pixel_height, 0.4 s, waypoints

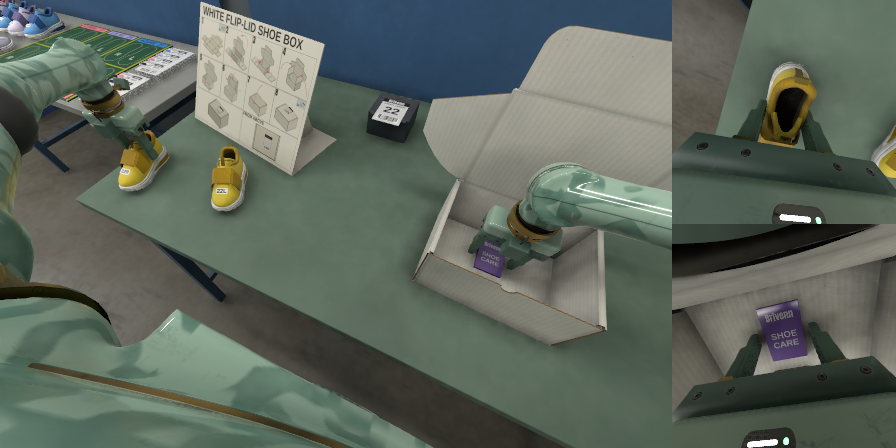R 323 485 261, 4 100 8, 88 0 -47, 67. L -497 454 540, 1 100 0, 98 0 -19, 47. Base. Head 25 55. Camera 502, 0 82 57, 100 0 0

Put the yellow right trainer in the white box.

R492254017 L127133106501500500493 B500500500
